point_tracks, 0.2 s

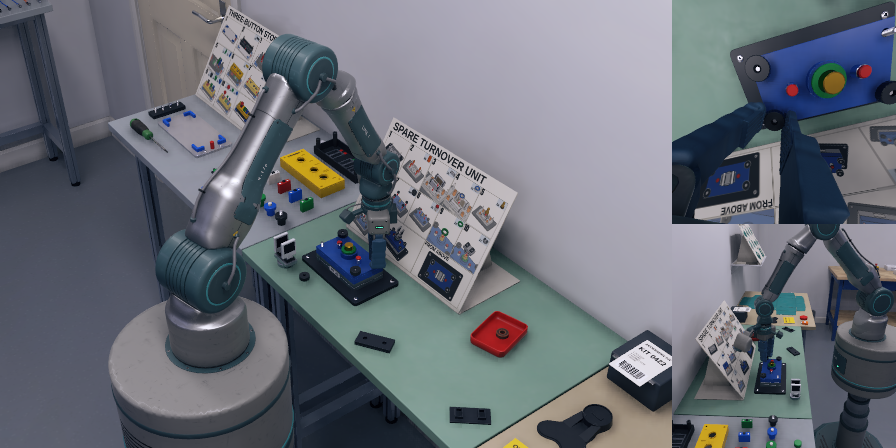R 93 73 2113, 2 81 58, -7 -58 81, 24. Base. Camera 2218, -2 -81 -58
0: (375.5, 212.2, 2.043)
1: (376.4, 260.9, 2.095)
2: (374.4, 249.1, 2.131)
base: (0.000, 0.000, 0.000)

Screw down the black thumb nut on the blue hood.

0: (373.0, 211.5, 2.044)
1: (377.0, 261.8, 2.090)
2: (369.0, 247.2, 2.136)
